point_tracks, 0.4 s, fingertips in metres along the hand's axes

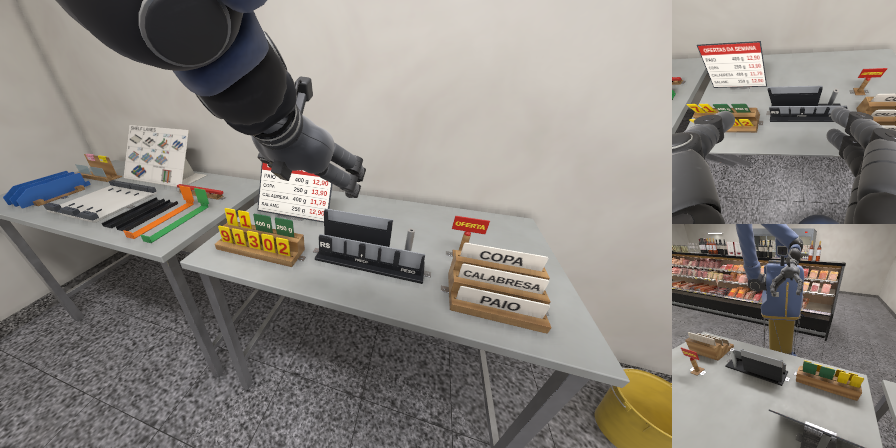R -35 -92 478, 18 13 98, 94 27 -21, 120, tips 0 -74 177, 15 68 178, -15 68 178. Base. Head 2 32. Camera 1414, 0 -85 -53
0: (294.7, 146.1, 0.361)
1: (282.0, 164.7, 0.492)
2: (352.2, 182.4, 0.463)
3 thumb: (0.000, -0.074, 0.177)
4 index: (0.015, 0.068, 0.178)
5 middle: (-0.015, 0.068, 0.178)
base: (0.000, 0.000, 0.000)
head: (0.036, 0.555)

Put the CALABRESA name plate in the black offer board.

0: (354.3, 153.2, 0.376)
1: (331.7, 166.7, 0.503)
2: (380.2, 196.0, 0.484)
3 thumb: (0.000, -0.061, 0.177)
4 index: (0.015, 0.049, 0.178)
5 middle: (-0.015, 0.049, 0.178)
